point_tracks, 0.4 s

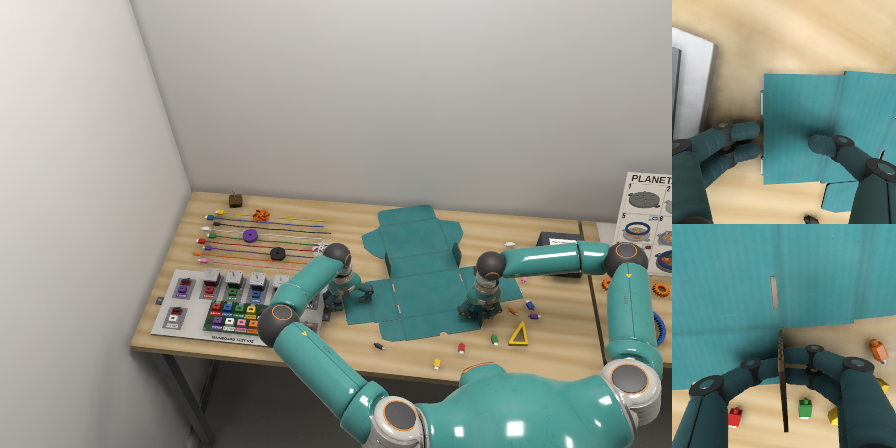R 396 256 1600, 5 65 76, 99 -14 6, 0, tips 0 -9 128, 12 6 130, -12 6 130. L 43 230 1650, 18 63 76, 97 -24 -3, 46, tips 0 32 129, 12 -31 130, -12 -31 130. Base. Camera 1406, -3 -65 -76
0: (483.3, 290.6, 1.509)
1: (473.4, 315.3, 1.600)
2: (480.4, 314.3, 1.601)
3: (0.000, -0.009, 0.128)
4: (0.012, 0.006, 0.130)
5: (-0.012, 0.006, 0.130)
10: (343.2, 280.1, 1.558)
11: (361.3, 300.4, 1.649)
12: (338.9, 305.8, 1.651)
13: (0.000, 0.032, 0.129)
14: (0.012, -0.031, 0.130)
15: (-0.012, -0.031, 0.130)
base: (0.000, 0.000, 0.000)

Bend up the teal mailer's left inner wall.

0: (482.9, 291.8, 1.514)
1: (473.1, 316.4, 1.604)
2: (480.1, 315.4, 1.605)
3: (0.000, 0.007, 0.116)
4: (0.012, -0.005, 0.125)
5: (-0.012, -0.004, 0.125)
10: (345.6, 280.1, 1.561)
11: (363.6, 300.4, 1.651)
12: (341.3, 305.8, 1.653)
13: (0.000, 0.032, 0.130)
14: (0.012, -0.031, 0.131)
15: (-0.012, -0.030, 0.130)
